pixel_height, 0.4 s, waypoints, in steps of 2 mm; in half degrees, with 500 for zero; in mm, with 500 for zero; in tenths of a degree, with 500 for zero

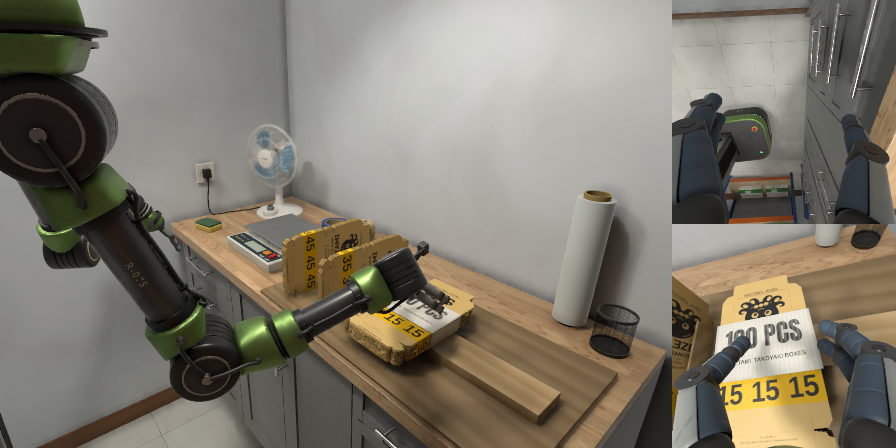R 200 474 809, 58 64 50, 59 9 -80, 75, tips 0 -47 145, 12 45 147, -12 45 147. L -629 611 1317, 1 100 3, 85 -2 52, 126, tips 0 75 145, 12 -74 147, -12 -74 147. Base. Camera 1538, 0 36 93, 100 0 0

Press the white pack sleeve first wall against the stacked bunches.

R439309507509510508501t500500500i500500500m500500500 L155252464 B500500500
